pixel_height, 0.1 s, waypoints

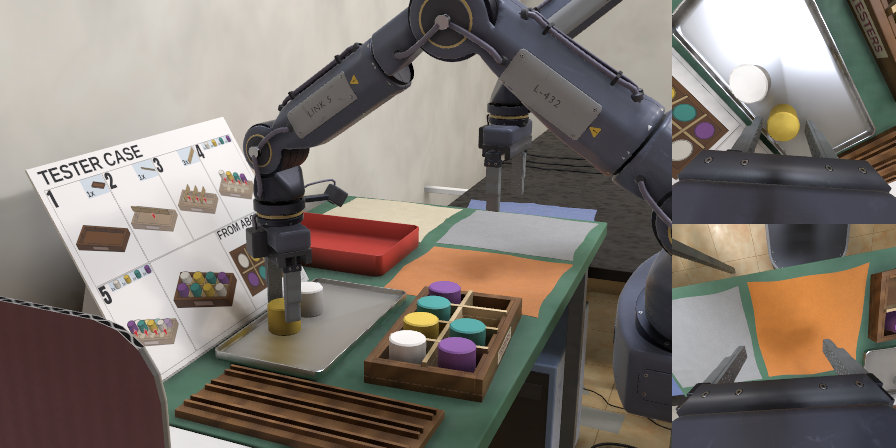R 275 344 1310, 0 100 0, -50 0 -87, 110. L -81 429 1060, 0 100 0, 40 0 -92, 61. Base. Camera 472, -1 28 96, 100 2 0

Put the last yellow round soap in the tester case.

R505194128500500500500 L283303044500500500480 B501500500
